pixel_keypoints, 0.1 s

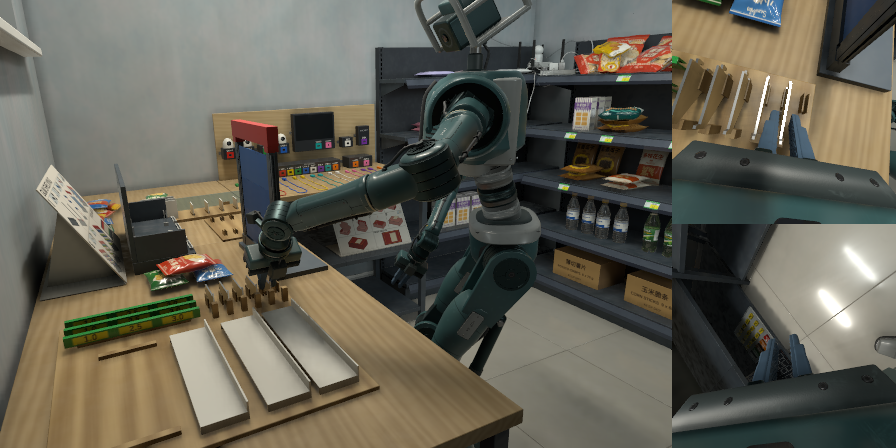R 226 215 1769, -44 74 50, 88 47 8, 17. L -153 129 1073, -22 65 73, 89 -16 42, 15. Base. Camera 1274, -4 -96 -28

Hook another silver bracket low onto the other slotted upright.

R577551500 L438541502438586502423591502 B500500500
